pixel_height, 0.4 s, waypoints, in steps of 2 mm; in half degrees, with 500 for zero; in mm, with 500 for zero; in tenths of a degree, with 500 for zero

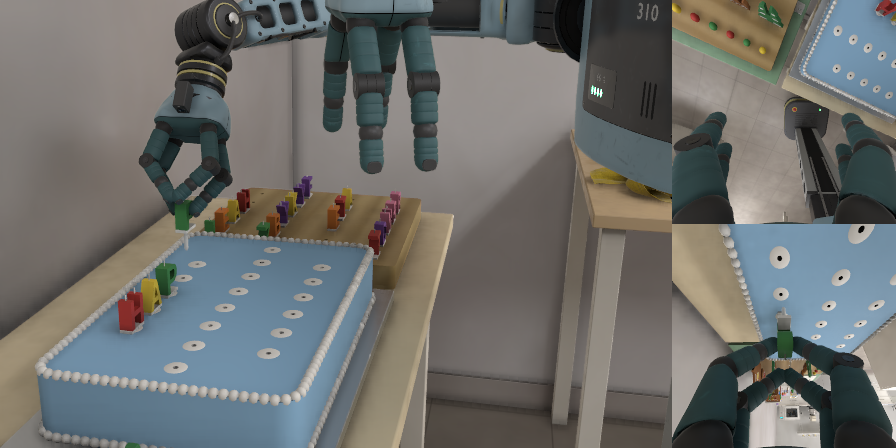R -176 277 926, -11 81 -58, 98 -1 -20, 8, tips 18 -11 130, 19 13 130, -19 5 128, -19 -5 128. L 30 130 608, 0 100 0, -20 0 98, 112, tips 19 66 131, 19 -66 131, -19 -66 131, -19 66 131. Base. Camera 1314, 0 31 95, 100 -1 0

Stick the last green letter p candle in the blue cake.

R175211512500500500492t500517492i500469482m500478486r500522486 L375130592 B500500500
